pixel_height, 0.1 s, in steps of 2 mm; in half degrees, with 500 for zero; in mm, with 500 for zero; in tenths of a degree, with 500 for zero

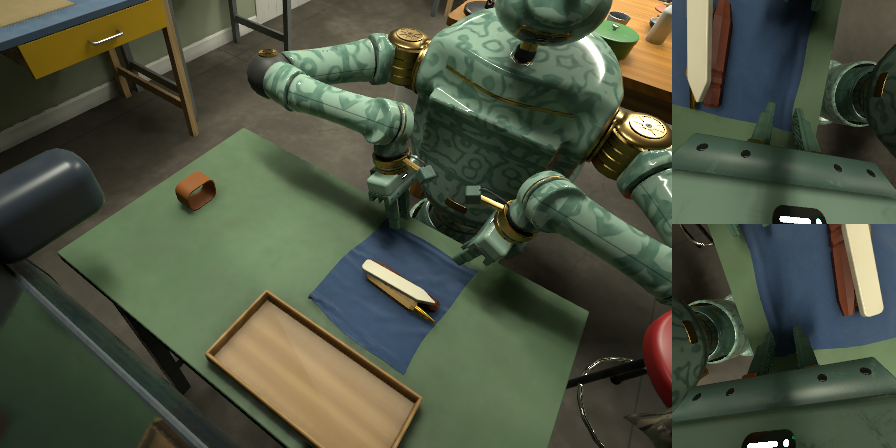R 171 609 538, 26 94 -22, -63 -1 -77, 27. L 289 606 454, -28 94 22, 63 1 78, 26. Base. Camera 1505, 5 76 64, 100 -7 0

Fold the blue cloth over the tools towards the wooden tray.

R398215446500501499497 L461250447500500499500 B500500500
